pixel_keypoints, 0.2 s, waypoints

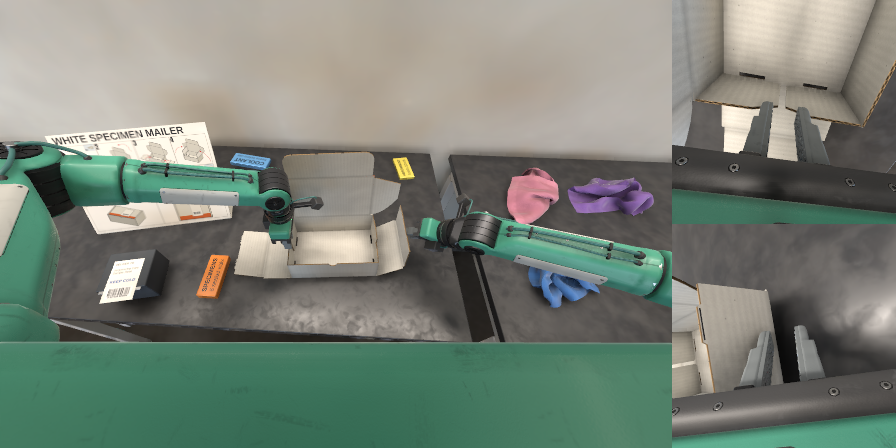R 211 26 731, -45 3 89, 86 30 42, 22. L -133 46 721, 0 57 82, 1 82 -57, 23. Base. Head 0 55. Camera 1499, 0 -57 -82

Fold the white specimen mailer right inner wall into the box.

R605509490560501472573512491 L445488513451538508453514515 B500500500 E500500
